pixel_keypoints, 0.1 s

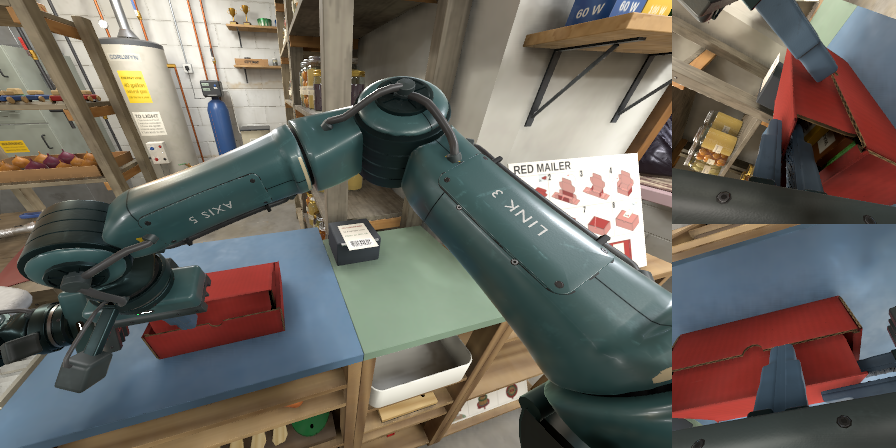R -235 152 354, -8 65 76, -97 12 -20, 0. L -287 130 394, 87 -14 47, 4 98 22, 7. Base. Camera 406, 0 -86 -51

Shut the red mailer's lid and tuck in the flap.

R309574449362627464344632461 L241646500338620498335603500 B500500500
